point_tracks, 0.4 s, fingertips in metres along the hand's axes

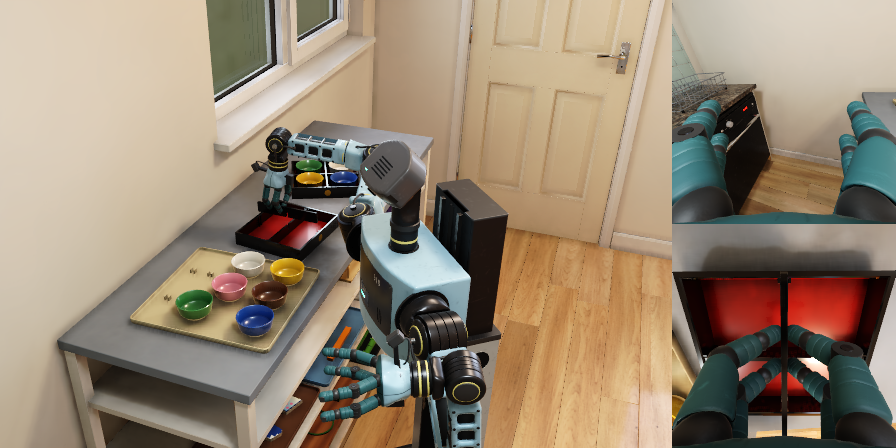R -185 -55 2172, -8 85 52, 46 -43 78, 0, tips 19 -8 130, 19 9 131, -19 8 131, -19 -8 130. L -11 263 1160, -100 5 5, 3 -36 93, 112, tips 19 66 131, 19 -66 131, -19 -66 131, -19 66 131. Base. Camera 1928, 0 -87 -49
0: (276.8, 170.7, 2.110)
1: (273.7, 206.5, 2.164)
2: (277.2, 203.8, 2.180)
3 thumb: (0.019, -0.008, 0.130)
4 index: (0.019, 0.009, 0.131)
5 middle: (-0.019, 0.008, 0.131)
6 ring: (-0.019, -0.008, 0.130)
10: (401.0, 378.7, 1.154)
11: (329.6, 360.1, 1.221)
12: (326.8, 405.6, 1.098)
13 thumb: (0.019, 0.066, 0.131)
14 index: (0.019, -0.066, 0.131)
15 middle: (-0.019, -0.066, 0.131)
16 ring: (-0.019, 0.066, 0.131)
base: (0.000, 0.000, 0.000)

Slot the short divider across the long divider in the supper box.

0: (277.8, 176.8, 2.119)
1: (274.7, 212.3, 2.173)
2: (278.1, 209.7, 2.189)
3 thumb: (0.019, 0.004, 0.125)
4 index: (0.019, -0.009, 0.121)
5 middle: (-0.019, -0.010, 0.121)
6 ring: (-0.019, 0.009, 0.122)
10: (401.1, 378.7, 1.154)
11: (329.8, 360.1, 1.221)
12: (327.0, 405.6, 1.098)
